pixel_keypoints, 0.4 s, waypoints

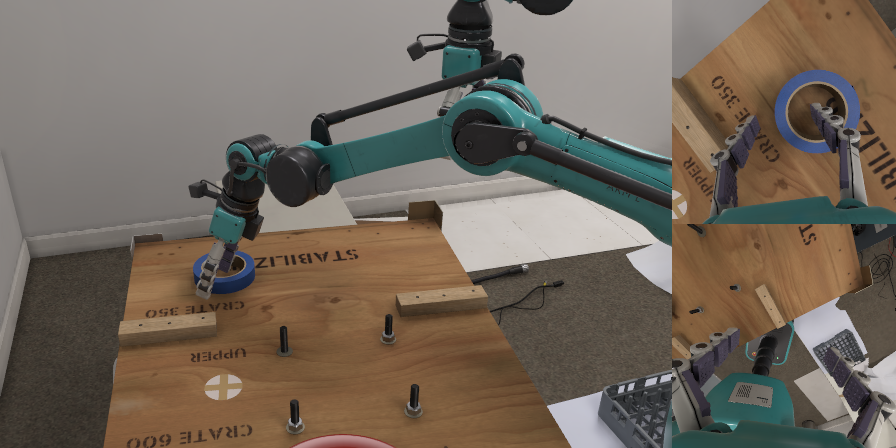R 198 -127 1130, 1 87 49, 50 -42 75, 116. L -216 94 1267, -33 78 54, 27 -47 84, 77. Camera 870, 0 -87 -48

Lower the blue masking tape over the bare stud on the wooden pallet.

R629269500606402500638359500 L395500500385566485373588517
